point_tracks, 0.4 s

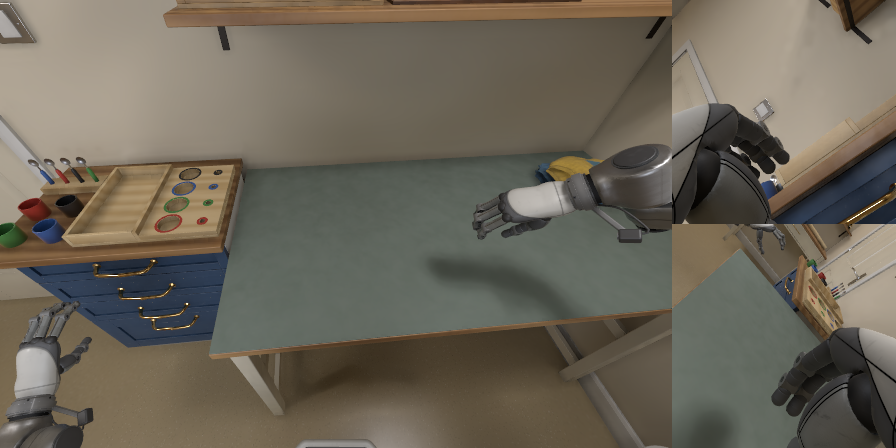R 341 18 602, -10 44 89, -99 -11 -6, 39, tips 14 23 134, 25 79 135, 7 79 135, -11 79 131. L -589 232 644, -17 -35 92, 9 92 37, 84, tips 10 0 134, 25 -101 135, 7 -101 135, -12 -101 132. Base. Head 0 46. Camera 1401, 0 -69 -72
0: (535.3, 203.0, 0.495)
1: (507.4, 232.9, 0.604)
2: (480.9, 230.0, 0.600)
3: (0.014, 0.023, 0.134)
4: (0.025, 0.079, 0.135)
5: (0.007, 0.079, 0.135)
6: (-0.011, 0.079, 0.131)
10: (36.0, 367.3, 0.533)
11: (87.5, 341.5, 0.663)
12: (68.0, 305.6, 0.624)
13: (0.010, 0.000, 0.134)
14: (0.025, -0.101, 0.135)
15: (0.007, -0.101, 0.135)
16: (-0.012, -0.101, 0.132)
base: (0.000, 0.000, 0.000)
head: (0.001, 0.801)

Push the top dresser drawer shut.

done
